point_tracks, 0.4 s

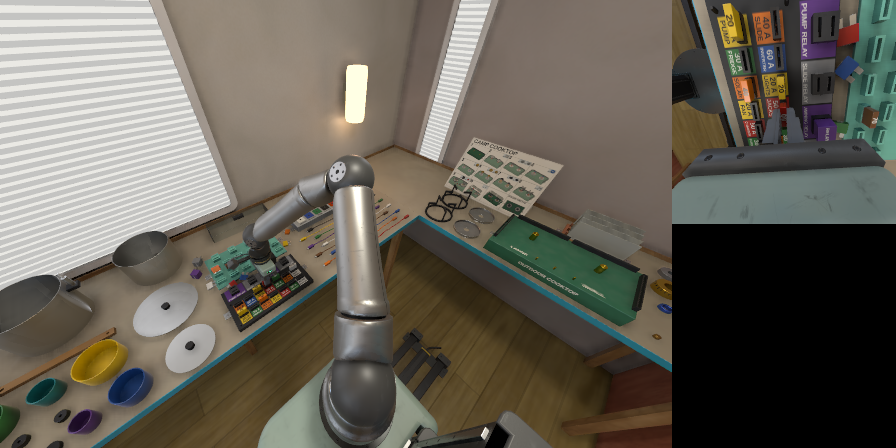R -257 205 821, -7 76 64, -64 -53 56, 7. Base. Camera 773, 0 -73 -68
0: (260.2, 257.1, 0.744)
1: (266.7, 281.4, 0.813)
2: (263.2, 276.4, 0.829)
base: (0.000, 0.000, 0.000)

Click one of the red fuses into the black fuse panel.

0: (260.5, 258.3, 0.748)
1: (266.5, 281.7, 0.819)
2: (263.9, 278.0, 0.830)
